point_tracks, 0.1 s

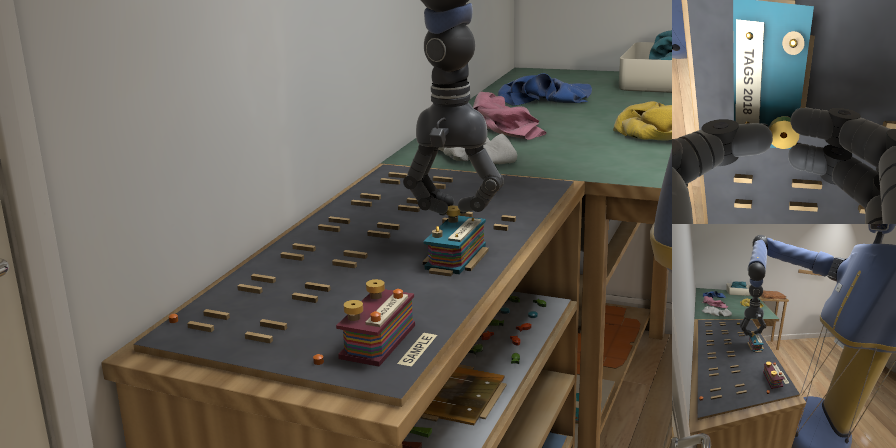R 188 -23 1538, 7 93 35, -90 -10 43, 12, tips 0 -20 158, 15 14 161, -15 15 161. Base. Camera 617, -6 -93 -36
0: (450.5, 136.6, 1.495)
1: (461.9, 209.8, 1.531)
2: (442.7, 207.9, 1.545)
3: (0.000, -0.020, 0.158)
4: (0.015, 0.014, 0.161)
5: (-0.015, 0.015, 0.161)
base: (0.000, 0.000, 0.000)

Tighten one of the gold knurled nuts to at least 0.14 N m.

0: (450.0, 136.6, 1.496)
1: (458.0, 209.5, 1.533)
2: (446.2, 208.4, 1.542)
3: (0.000, -0.017, 0.157)
4: (0.015, 0.010, 0.159)
5: (-0.015, 0.011, 0.159)
